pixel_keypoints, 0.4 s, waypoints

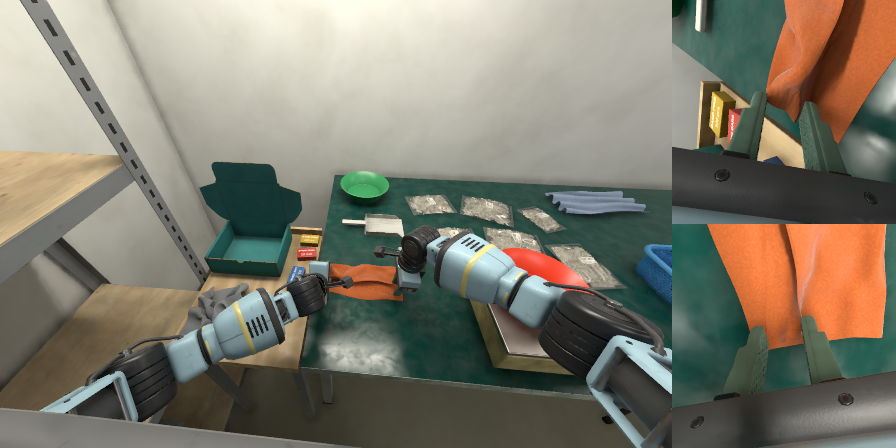R 183 188 732, -10 69 72, 7 -72 69, 30. L -26 153 748, 20 -4 98, -5 100 5, 30. Base. Head 5 42. Camera 657, 0 -74 -67

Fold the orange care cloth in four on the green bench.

R576546459563593464562571466 L479564461489580454490556473
